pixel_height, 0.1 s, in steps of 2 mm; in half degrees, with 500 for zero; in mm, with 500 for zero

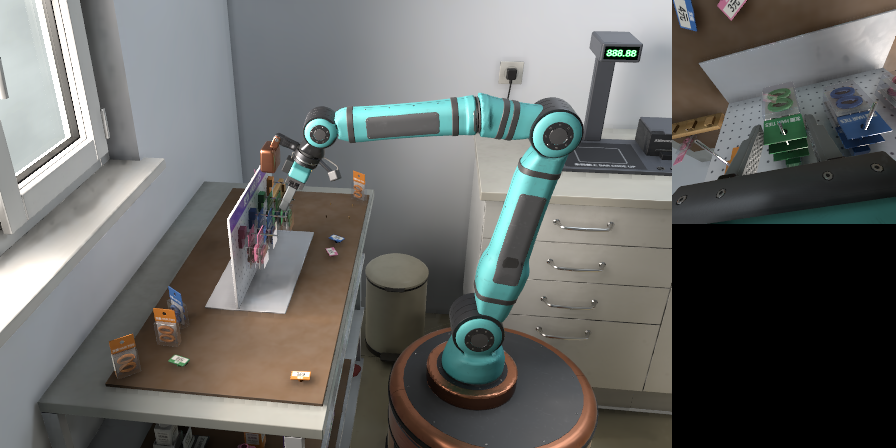R -137 756 1531, -42 90 6, -15 0 -99, 52. Camera 1768, -1 48 88, 100 1 0

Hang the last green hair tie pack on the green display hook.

R286199506500500500517
